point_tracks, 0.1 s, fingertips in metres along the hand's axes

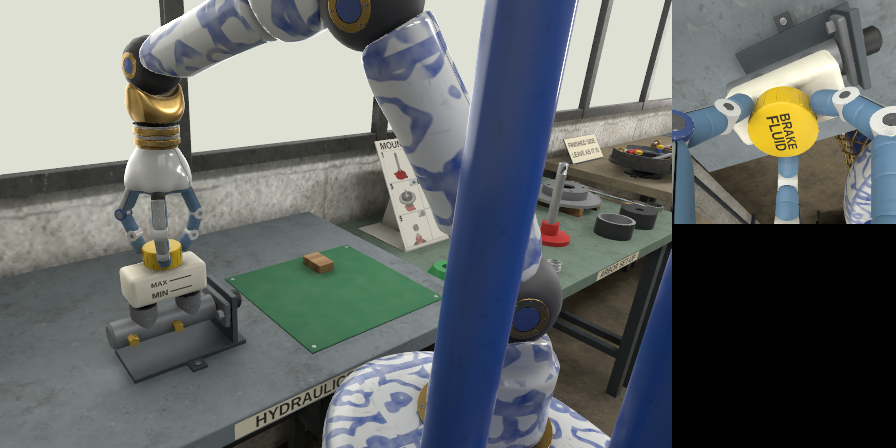R -249 35 738, -6 94 33, 97 14 -22, 52, tips 0 -35 147, 32 12 145, -27 20 146. Camera 1315, 5 -93 -37
0: (157.3, 165.4, 0.698)
1: (139.3, 243.5, 0.745)
2: (184.2, 251.1, 0.730)
3 thumb: (0.000, -0.035, 0.147)
4 index: (0.032, 0.012, 0.145)
5 middle: (-0.027, 0.020, 0.146)

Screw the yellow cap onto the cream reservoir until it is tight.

0: (158.9, 148.8, 0.687)
1: (132.0, 227.0, 0.738)
2: (192.6, 237.8, 0.718)
3 thumb: (0.000, -0.047, 0.147)
4 index: (0.042, 0.022, 0.146)
5 middle: (-0.043, 0.026, 0.146)
